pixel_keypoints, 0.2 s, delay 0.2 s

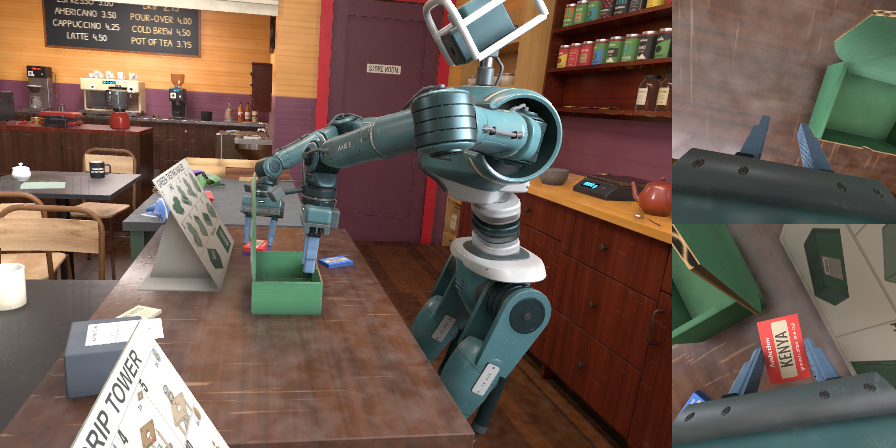R -214 47 1397, -12 98 -16, -99 -10 13, 55. L -55 76 1005, -15 96 22, -13 -24 96, 40. Base. Camera 462, 6 -97 -24

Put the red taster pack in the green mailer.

R456446508452510504434503523 L480468500 B500500500
